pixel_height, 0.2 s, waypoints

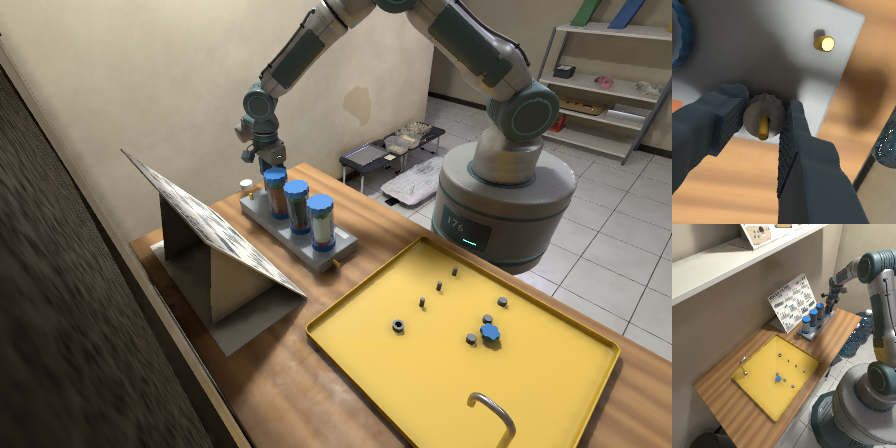R -210 511 801, -8 100 3, -66 -7 74, 30. Base. Camera 569, -3 64 77, 100 4 0

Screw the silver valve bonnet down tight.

R272185059501539499490
